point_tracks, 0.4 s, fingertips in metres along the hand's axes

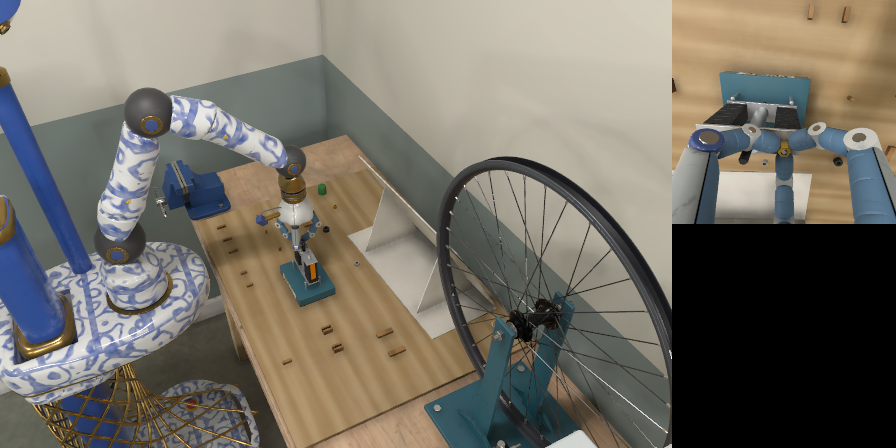R -94 47 1481, 4 75 66, 1 -66 75, 11, tips 0 -13 131, 13 7 133, -12 7 132. Base. Camera 1140, -4 -75 -66
0: (294.1, 205.1, 1.402)
1: (297.9, 245.8, 1.469)
2: (298.6, 237.4, 1.492)
3 thumb: (0.000, -0.013, 0.131)
4 index: (0.013, 0.007, 0.133)
5 middle: (-0.012, 0.007, 0.132)
base: (0.000, 0.000, 0.000)

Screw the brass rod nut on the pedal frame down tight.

0: (294.4, 205.8, 1.403)
1: (297.7, 245.2, 1.473)
2: (299.0, 238.8, 1.491)
3 thumb: (0.000, -0.011, 0.133)
4 index: (0.009, 0.005, 0.132)
5 middle: (-0.008, 0.004, 0.132)
